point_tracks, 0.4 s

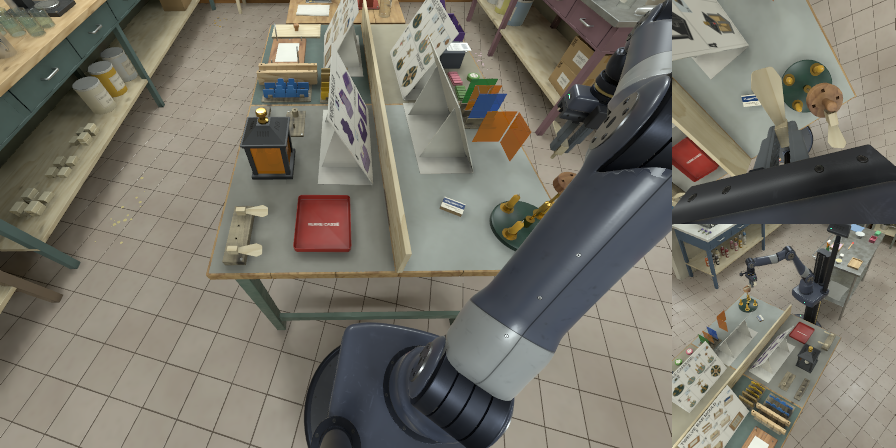R 503 -176 609, 0 52 85, 95 26 -15, 15. Base. Camera 1590, 0 -54 -84
0: (607.0, 94.2, 0.507)
1: (552.6, 142.4, 0.612)
2: (569.6, 145.7, 0.606)
base: (0.000, 0.000, 0.000)

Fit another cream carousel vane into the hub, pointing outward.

0: (634.4, 106.2, 0.536)
1: (581.5, 150.8, 0.640)
2: (590.8, 152.4, 0.637)
